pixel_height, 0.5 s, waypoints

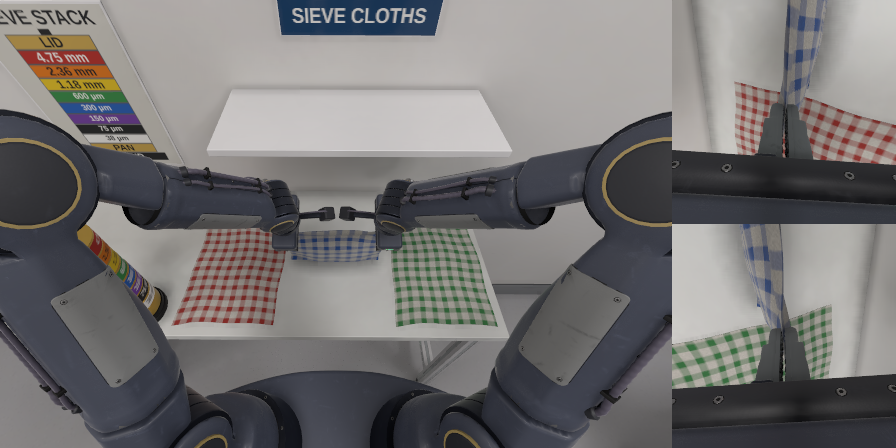R 107 576 423, 0 90 43, 0 -43 90, 2. L -102 575 422, 0 90 43, 0 43 -90, 2. Base. Head 0 52. Camera 748, 0 79 61, 100 0 0

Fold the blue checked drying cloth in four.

R380255139498500500499 L292256139498500500499 B500500500
